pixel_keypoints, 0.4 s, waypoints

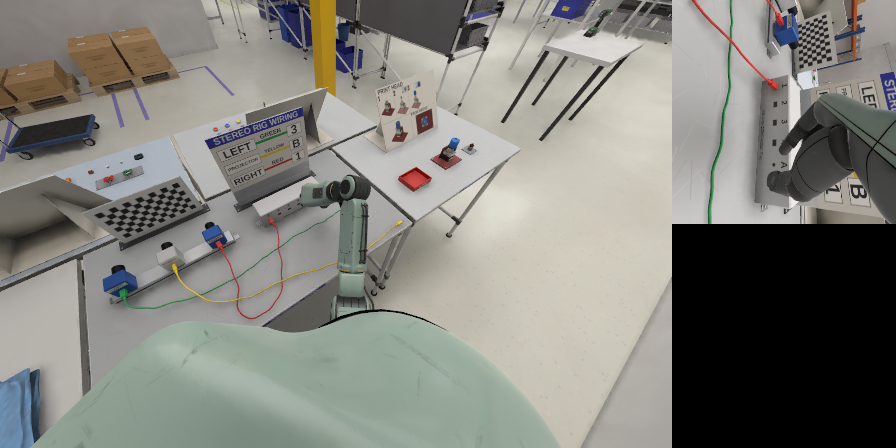R -78 -81 856, -4 1 100, -100 -3 -4, 15, tips 20 33 149, 20 80 150, 8 53 89, -13 48 79. Base. Head 34 54. Camera 748, 0 -59 -81

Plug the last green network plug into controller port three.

R485453520496463511485459520t500499500i500500500m500500500r500500500
